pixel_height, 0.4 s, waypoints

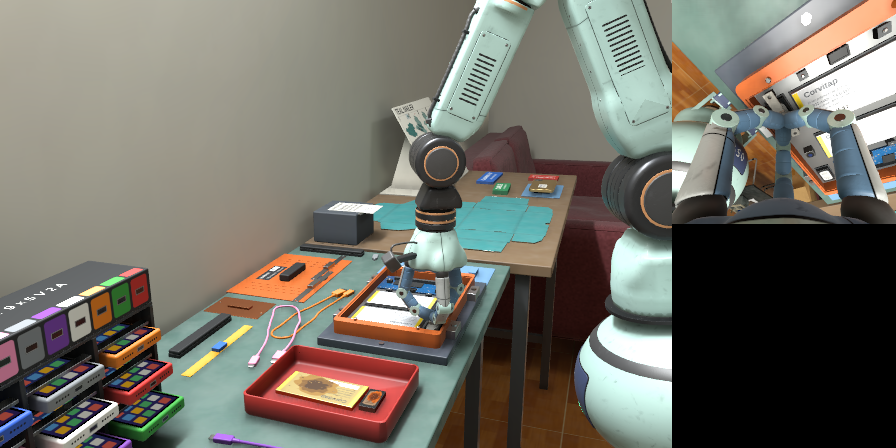R 141 411 925, 0 100 0, -13 0 99, 0, tips 0 -8 132, 7 3 133, -7 3 133. Base. Camera 445, -1 26 96, 100 3 0

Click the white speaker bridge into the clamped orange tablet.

R433329016500500500516t500520483i474486472m526486472 B500500500
